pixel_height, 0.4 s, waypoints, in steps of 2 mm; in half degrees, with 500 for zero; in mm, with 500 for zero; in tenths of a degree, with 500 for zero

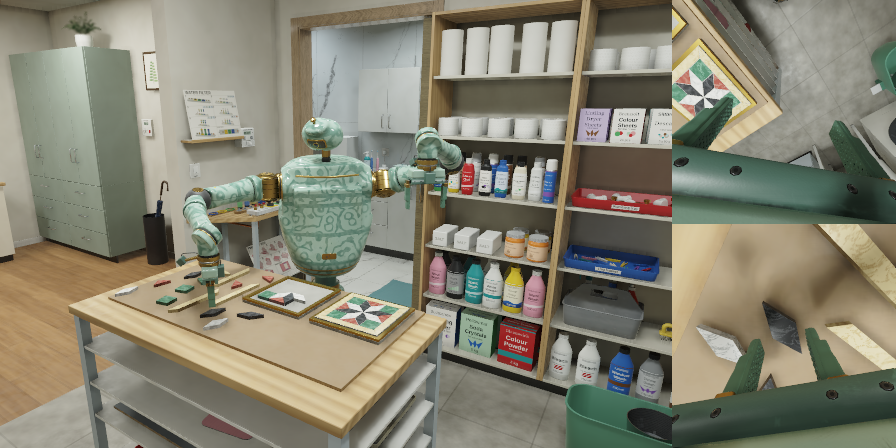R -398 614 1375, 0 100 0, -27 0 96, 48. L 297 337 1520, 0 100 0, 99 0 13, 110. Base. Camera 1555, 0 26 97, 100 0 0

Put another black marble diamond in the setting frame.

R212307456500502500500 L424204609500500501500 B500500500
